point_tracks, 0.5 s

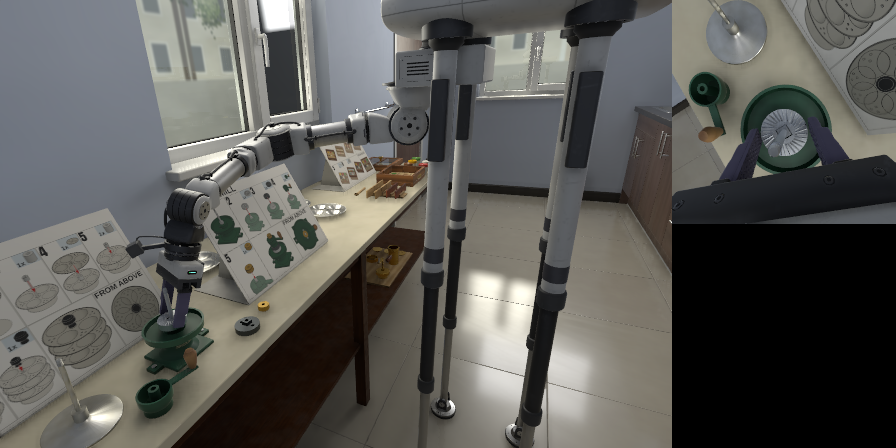R -334 184 759, -19 98 10, -70 -21 68, 59. Base. Camera 515, -6 -93 -36
0: (180.0, 256.6, 0.746)
1: (179.1, 321.1, 0.732)
2: (163.7, 306.4, 0.786)
base: (0.000, 0.000, 0.000)

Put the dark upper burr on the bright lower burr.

0: (179.1, 252.0, 0.743)
1: (179.4, 318.1, 0.724)
2: (161.5, 301.2, 0.787)
